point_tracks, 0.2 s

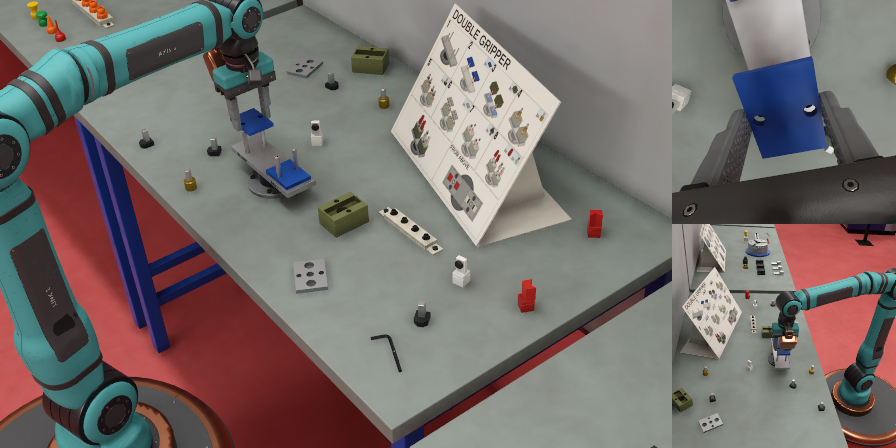R -168 -210 1900, 8 78 62, -82 41 -41, 56. Base. Camera 1119, -8 -78 -62
0: (241.5, 63.1, 1.826)
1: (266.5, 109.8, 1.916)
2: (233.9, 123.8, 1.885)
base: (0.000, 0.000, 0.000)

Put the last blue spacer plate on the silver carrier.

0: (241.7, 65.6, 1.830)
1: (264.5, 113.0, 1.918)
2: (236.2, 125.1, 1.891)
